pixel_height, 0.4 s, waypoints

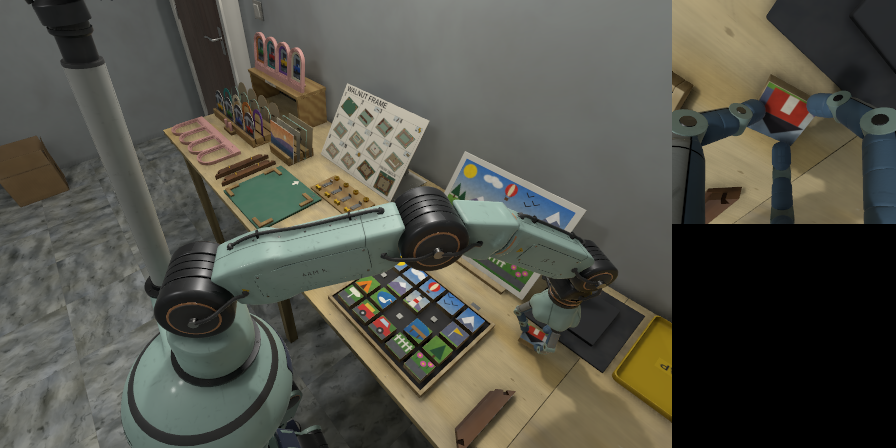R 447 769 420, 0 100 0, 75 0 -66, 43, tips 0 -26 145, 28 14 146, -28 13 146. Base. Camera 805, -2 69 73, 100 4 0

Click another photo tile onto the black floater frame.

R540327066500497500485t500504499i488496496m512496496 B500500500
